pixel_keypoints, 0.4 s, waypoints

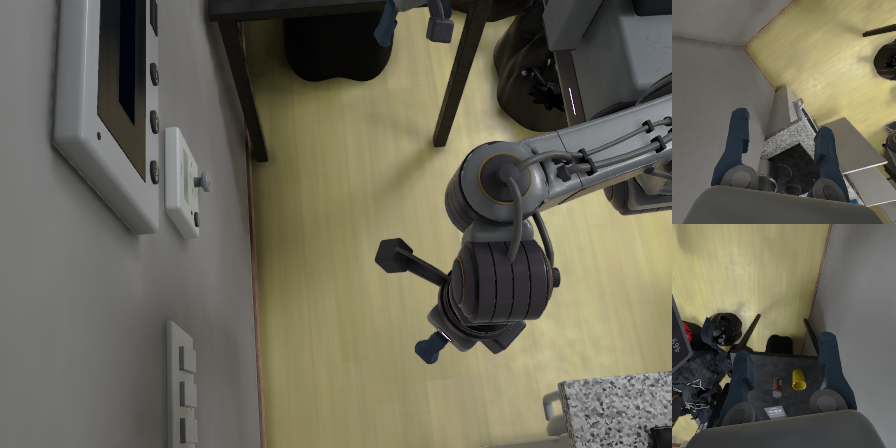R 98 -256 868, 0 34 94, -90 42 -15, 72. L 122 98 693, -2 31 95, 70 -67 24, 72. Base. Camera 1899, -1 -33 -94

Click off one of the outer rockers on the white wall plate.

R587118500 L644608501645596501586693501 B498500500
